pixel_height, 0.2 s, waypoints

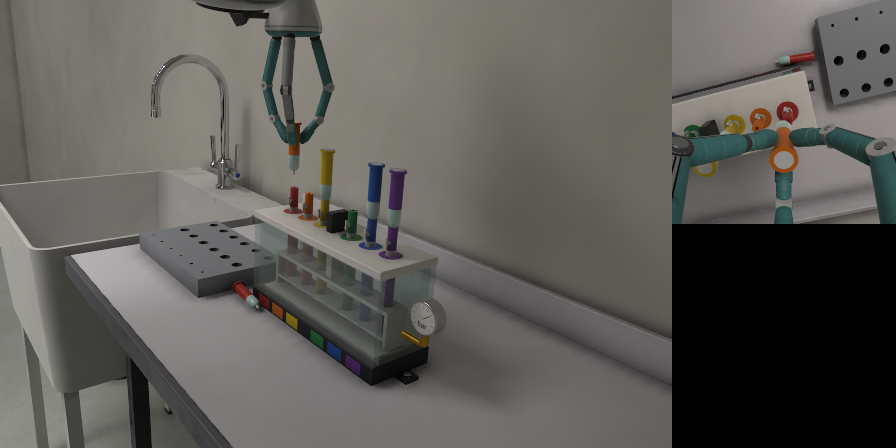R -56 135 851, 3 100 0, 11 0 99, 11, tips 0 -12 199, 10 6 199, -11 6 199. Base. Camera 411, 2 30 95, 100 -5 0

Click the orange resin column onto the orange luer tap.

R309145267500502500489t500511496i485491494m515492494
